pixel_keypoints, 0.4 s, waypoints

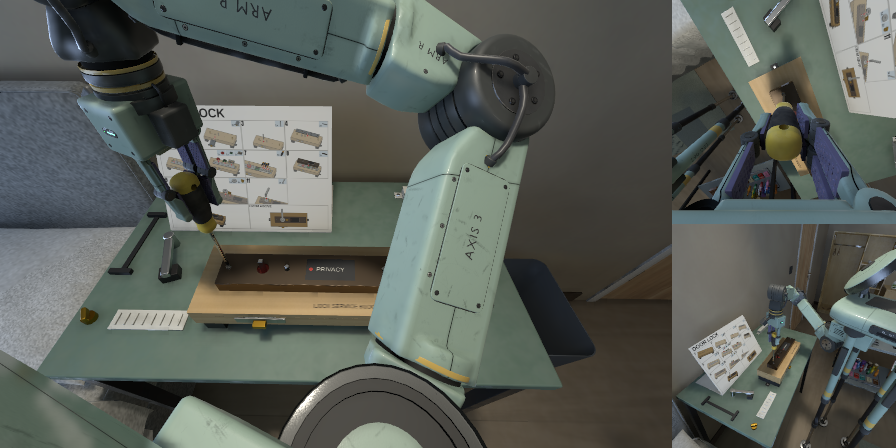R -197 -34 369, -1 67 74, 43 -67 61, 31. Base. Head 22 48. Camera 534, 0 -67 -74

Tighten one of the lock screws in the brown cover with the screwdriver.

R314341505351466543367463467 B500500500 E499500
